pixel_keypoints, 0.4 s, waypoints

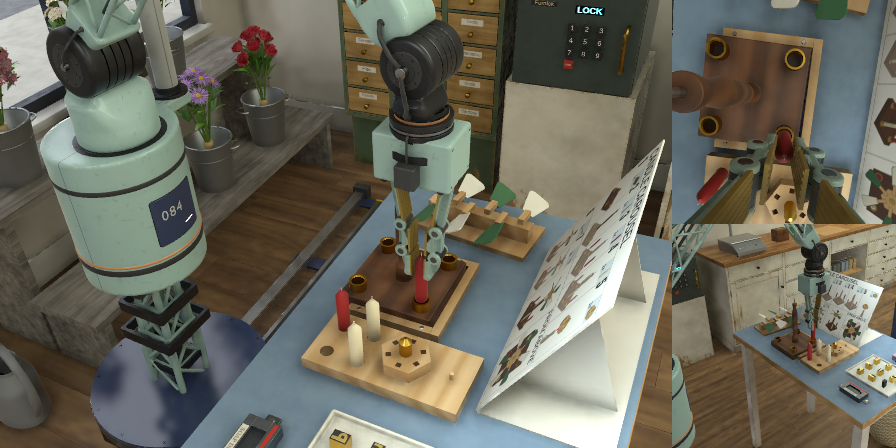R 136 58 1104, 7 81 58, 87 24 -44, 19. Camera 1666, -7 -81 -58

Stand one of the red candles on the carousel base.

R584468506574556504593564507
